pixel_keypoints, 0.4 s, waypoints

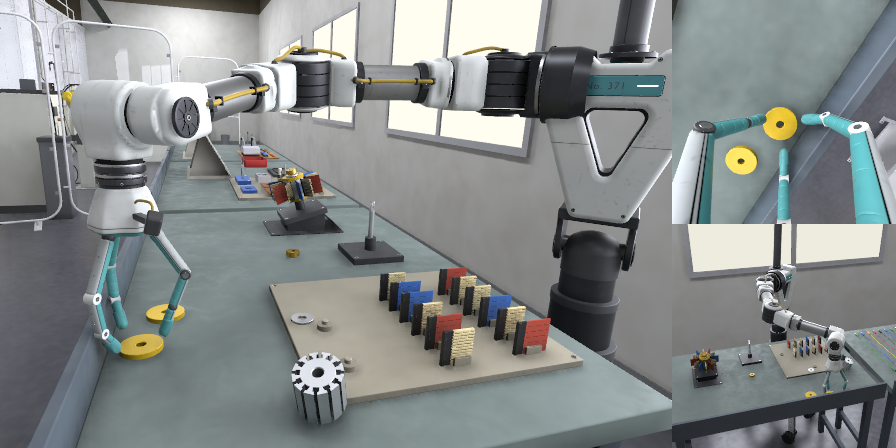R -277 147 626, -4 97 25, -96 4 -29, 62, tips 0 -37 200, 32 19 199, -33 19 200. Base. Camera 1179, 4 -97 -25

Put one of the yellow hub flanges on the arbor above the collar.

R299556512338672513271683510t500500500i500501500m500499500 B500500500
